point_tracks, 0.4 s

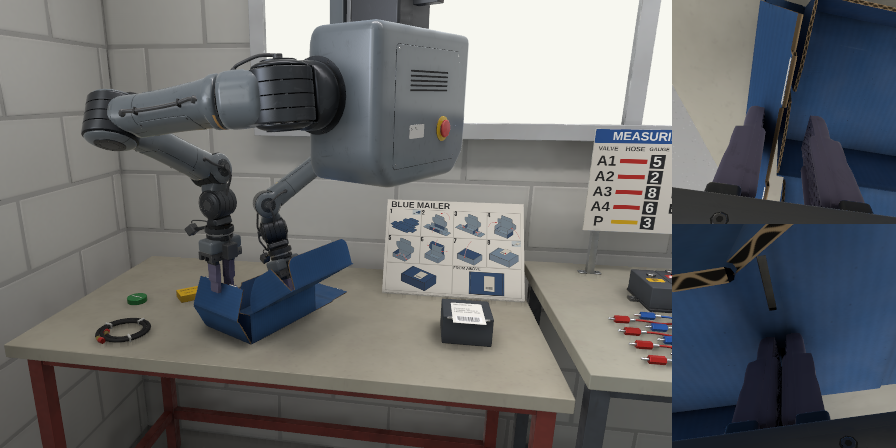R -124 216 1448, 27 96 5, 57 -21 79, 7. L -281 151 1228, -1 97 26, 60 -20 77, 30. Base. Camera 599, 0 -97 -26
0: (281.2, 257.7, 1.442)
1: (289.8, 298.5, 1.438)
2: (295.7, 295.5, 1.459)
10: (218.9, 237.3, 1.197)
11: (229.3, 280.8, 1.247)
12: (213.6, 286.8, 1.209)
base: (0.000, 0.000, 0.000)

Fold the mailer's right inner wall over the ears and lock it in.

0: (283.6, 263.4, 1.442)
1: (292.5, 304.1, 1.438)
2: (298.1, 301.1, 1.459)
10: (198.3, 230.8, 1.142)
11: (213.1, 274.7, 1.198)
12: (196.1, 282.2, 1.161)
